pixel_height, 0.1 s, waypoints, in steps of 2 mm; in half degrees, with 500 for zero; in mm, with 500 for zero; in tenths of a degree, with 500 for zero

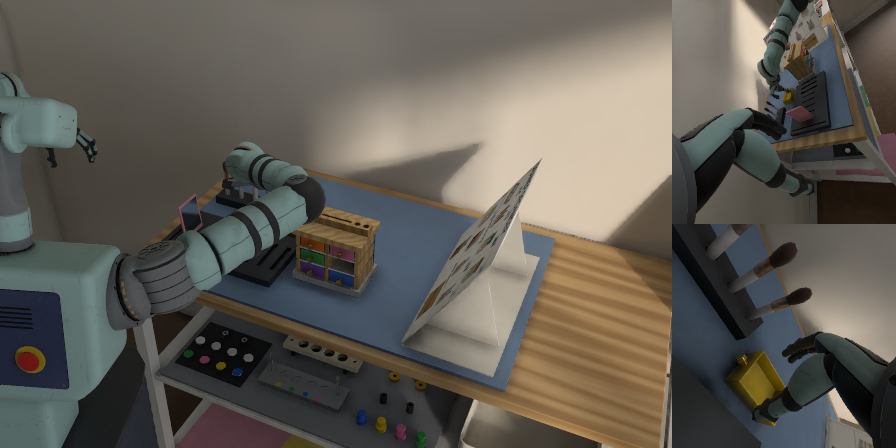R -103 952 1411, 31 94 -15, 43 0 90, 74, tips 13 -4 104, 18 83 105, 3 83 105. L -572 782 1340, 9 100 1, -98 9 -18, 69, tips 12 1 105, 18 -80 105, 3 -80 105. Base. Camera 1799, 1 58 82, 100 -2 0

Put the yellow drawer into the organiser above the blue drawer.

R286216411500500500499m500500500 L072159508500500500499t500500500i500500500m501501499 B500500500
